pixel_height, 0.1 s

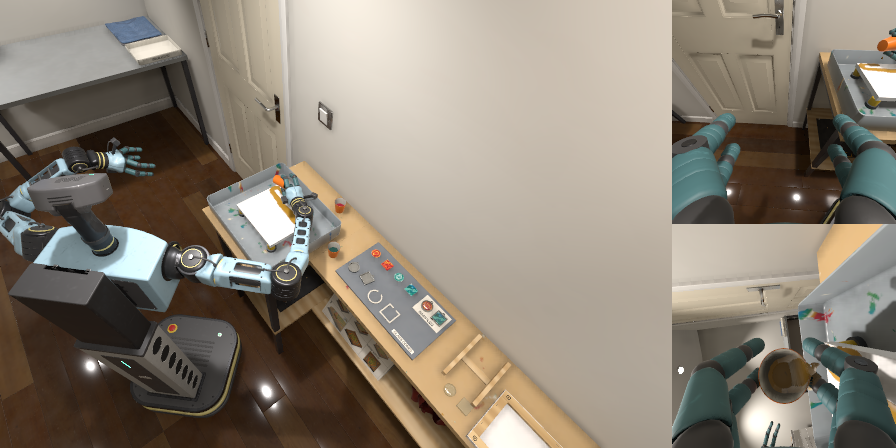R -122 1033 990, -37 15 92, -3 99 -17, 38, tips 19 -27 131, 19 27 131, -19 27 131, -19 -27 131. L -678 977 1005, 64 52 57, 67 0 -74, 100, tips 19 58 131, 19 -58 131, -19 -58 131, -19 58 131. Base. Camera 1174, 6 79 60, 100 -8 0

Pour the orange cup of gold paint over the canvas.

R292187142503500504501t500500500i500500500m500488497r500514497 L143161197500500500501i500500500m500500500r500500500 B500500500
